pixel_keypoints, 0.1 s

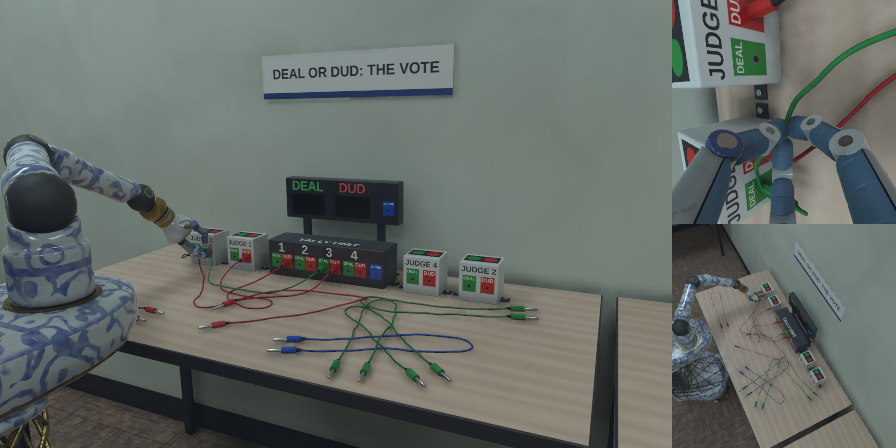R -388 81 1650, 56 61 56, -68 73 -10, 0, tips 0 -3 146, 7 6 148, -12 5 144. Base. Camera 489, -2 -98 -21

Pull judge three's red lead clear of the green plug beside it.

R331485497364516495358528494t500515491i477485484m515493492 B500500500
